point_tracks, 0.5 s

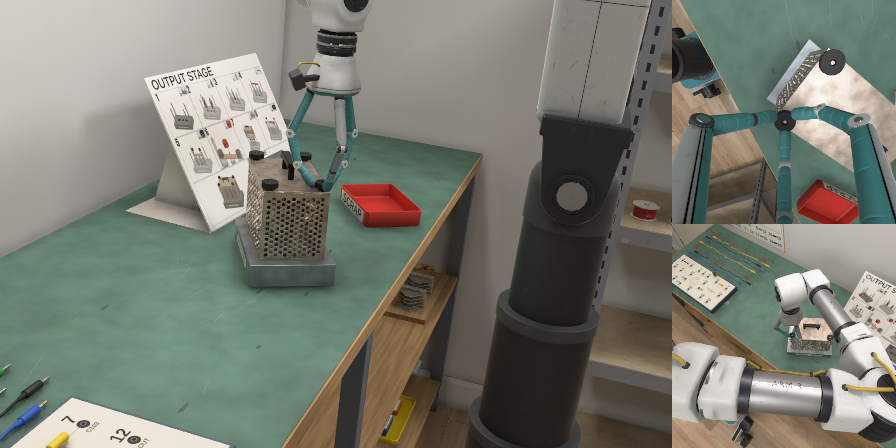R -19 -66 1250, -9 93 36, -33 -37 87, 18, tips 0 -15 197, 16 7 198, -12 8 197. Base. Camera 560, 9 -93 -36
0: (329.8, 106.7, 1.207)
1: (326.9, 185.2, 1.233)
2: (319.2, 177.4, 1.267)
3: (0.000, -0.015, 0.197)
4: (0.016, 0.007, 0.198)
5: (-0.012, 0.008, 0.197)
base: (0.000, 0.000, 0.000)

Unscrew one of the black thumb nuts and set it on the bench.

0: (329.6, 106.1, 1.208)
1: (330.3, 181.5, 1.251)
2: (315.3, 180.0, 1.251)
3: (0.000, 0.000, 0.192)
4: (-0.011, -0.005, 0.187)
5: (0.010, -0.001, 0.188)
